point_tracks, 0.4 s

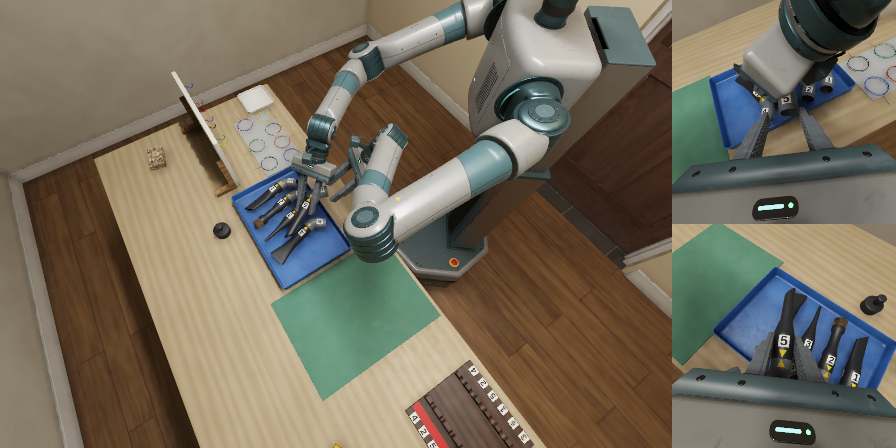R -98 -53 1004, -22 83 51, -89 -39 25, 36. L -12 -110 1011, -65 48 59, -23 -87 44, 54. Camera 995, -1 -43 -90
0: (311.4, 173.0, 0.943)
1: (312.1, 210.0, 0.997)
2: (297.4, 203.5, 1.011)
10: (356.6, 168.0, 0.940)
11: (328.7, 180.2, 1.027)
12: (333.9, 198.8, 0.994)

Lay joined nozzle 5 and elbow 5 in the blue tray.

0: (308.2, 178.1, 0.940)
1: (307.2, 214.4, 0.995)
2: (295.2, 208.8, 1.007)
10: (357.7, 193.3, 0.881)
11: (328.2, 204.1, 0.968)
12: (333.8, 224.7, 0.936)
